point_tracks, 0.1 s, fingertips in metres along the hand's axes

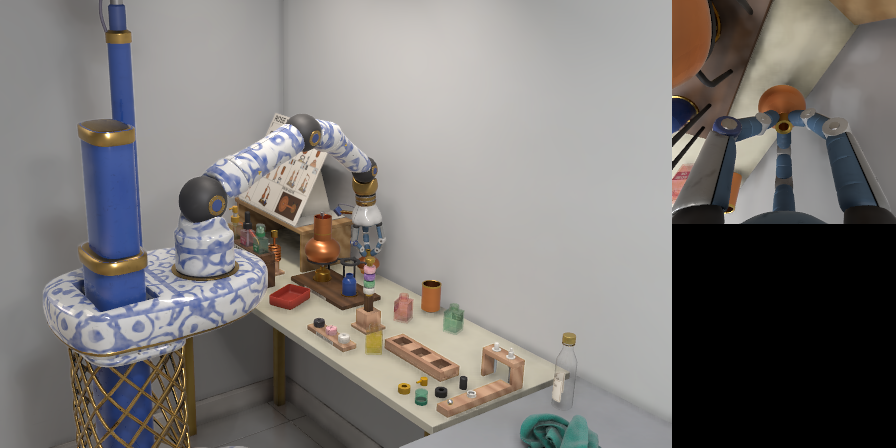R 94 79 2606, 5 93 37, 81 -25 53, 13, tips 0 -15 145, 12 7 146, -12 7 146. Base. Camera 996, 1 -95 -32
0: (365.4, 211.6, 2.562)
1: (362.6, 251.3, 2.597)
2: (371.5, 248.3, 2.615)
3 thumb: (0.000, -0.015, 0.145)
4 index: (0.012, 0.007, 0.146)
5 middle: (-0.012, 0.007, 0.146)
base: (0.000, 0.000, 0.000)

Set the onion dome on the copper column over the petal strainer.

0: (364.0, 200.3, 2.549)
1: (363.0, 239.8, 2.588)
2: (368.4, 238.0, 2.598)
3 thumb: (0.000, 0.005, 0.135)
4 index: (-0.012, -0.008, 0.128)
5 middle: (0.011, -0.006, 0.129)
